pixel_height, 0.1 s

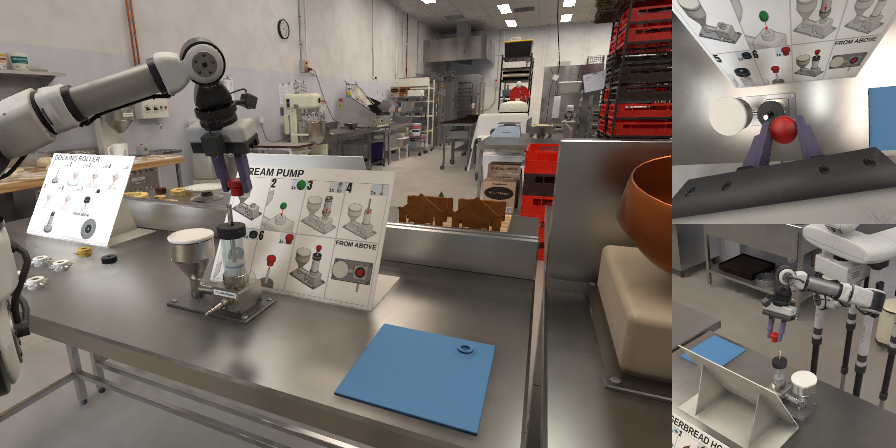R -191 137 790, 9 95 29, 95 0 -30, 32. Camera 405, -1 27 96, 100 3 0

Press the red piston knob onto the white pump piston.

R228186260501496501494
